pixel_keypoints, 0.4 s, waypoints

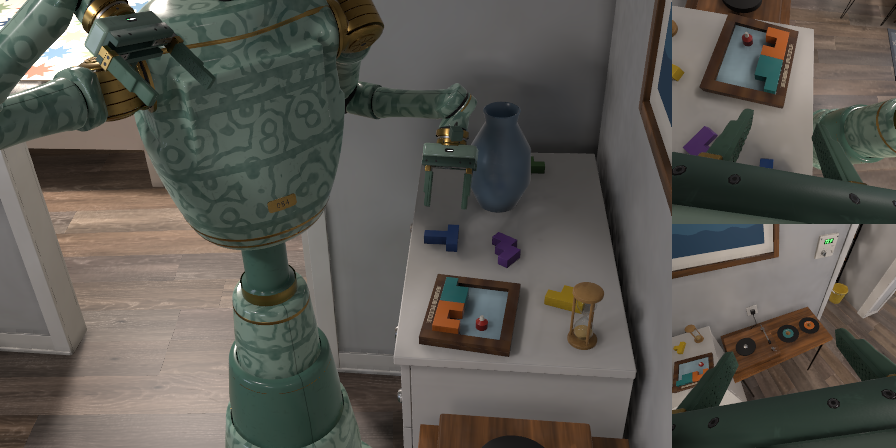R -210 -183 1090, 71 69 -15, -48 31 -82, 110. L 232 -46 1728, -10 99 -6, -96 -8 27, 67. Base. Camera 1118, -7 -82 -57

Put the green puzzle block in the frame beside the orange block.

R282208498371284498309311498 L613384499588465499628469499 B492506501
